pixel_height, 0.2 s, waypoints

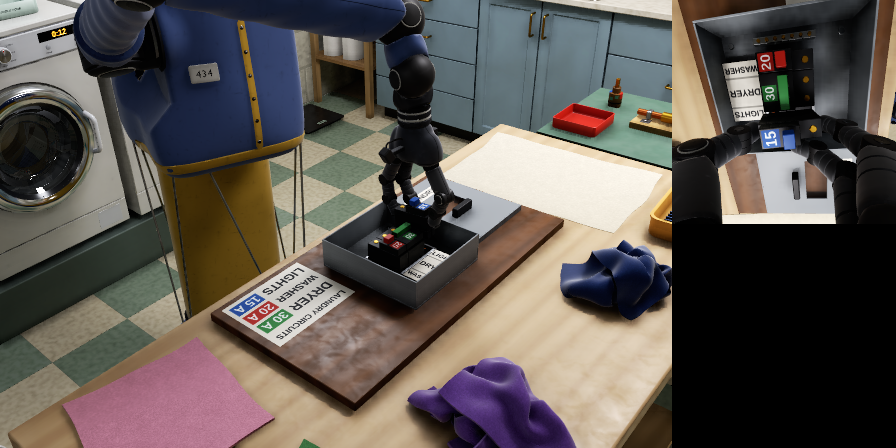R 122 695 1151, 5 100 -5, -62 7 78, 51, tips 0 -39 176, 15 51 179, -15 18 173. Base. Camera 808, -3 53 85, 100 5 0

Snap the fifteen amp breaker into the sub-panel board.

R417217098500500500485t500524493i500462492m500500500 B500500500
